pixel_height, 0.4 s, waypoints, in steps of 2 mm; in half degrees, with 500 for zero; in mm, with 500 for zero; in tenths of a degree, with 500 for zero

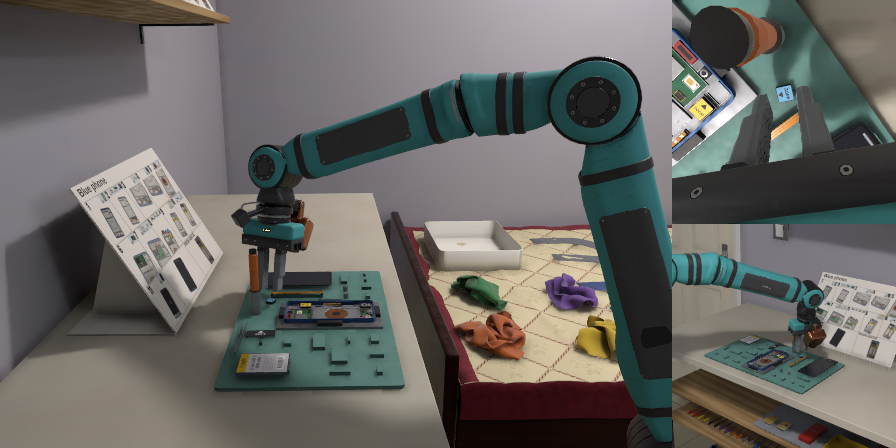R -131 427 1035, -8 98 -16, -90 0 44, 22. Base. Camera 1274, 0 29 96, 100 1 0

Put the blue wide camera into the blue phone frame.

R270295411500500500500 B500500500
